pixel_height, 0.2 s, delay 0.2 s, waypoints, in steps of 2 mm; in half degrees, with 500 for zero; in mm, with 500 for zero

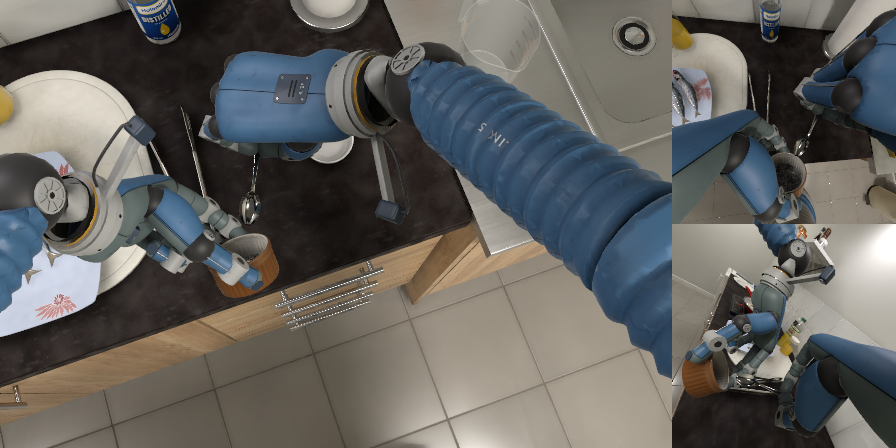R -100 797 318, -18 97 14, -96 -20 18, 0, tips 29 62 176, 34 85 178, 11 70 112, -19 66 99. L -128 839 174, 72 59 -37, 33 -76 -56, 80, tips 26 -20 198, 42 -126 200, 11 -126 200, -19 -68 90. Camera 1898, 1 97 25, 100 -1 0

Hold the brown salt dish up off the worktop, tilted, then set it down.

R257145551499499500500t500502499i500498499m500500501r500499501 L232258531488513486486t501483498i499509499m500509498r500500500
